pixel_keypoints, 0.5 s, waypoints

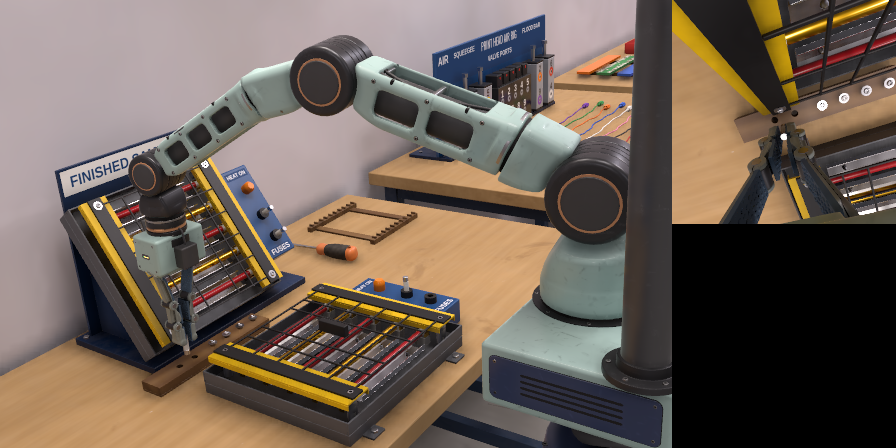R -253 177 1370, 8 93 36, 65 -32 69, 9. Base. Camera 714, -8 -93 -36

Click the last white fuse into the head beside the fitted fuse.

R437476515440578518450573511 B500500500
